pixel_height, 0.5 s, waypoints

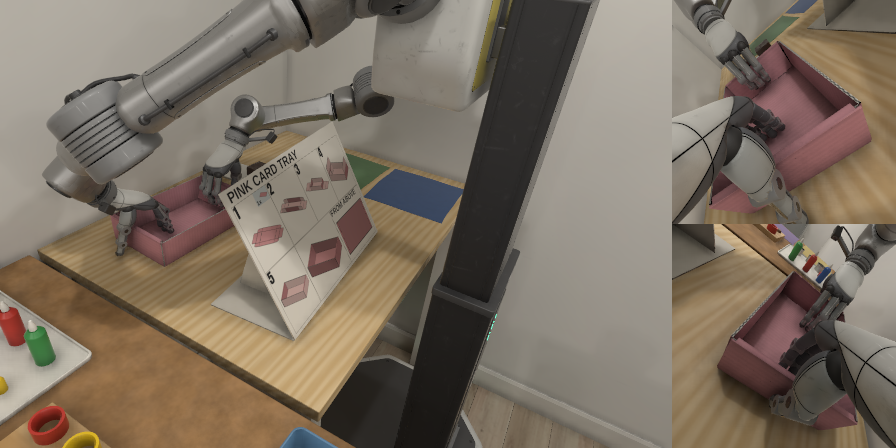R -248 601 1031, -1 100 -1, -55 -1 -83, 28, tips 15 30 134, 25 74 135, 7 74 135, -11 73 131. L -393 613 842, 1 100 2, -55 2 -83, 104, tips 9 10 133, 25 -112 135, 7 -110 135, -11 -113 132. Base. Camera 630, 4 54 84, 100 -7 0

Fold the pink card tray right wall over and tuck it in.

R225200020501500499481t502524492i499487497m500493498r500496499 L144241010497500501498t500500500i500500500m499507502r500500500 B500500500
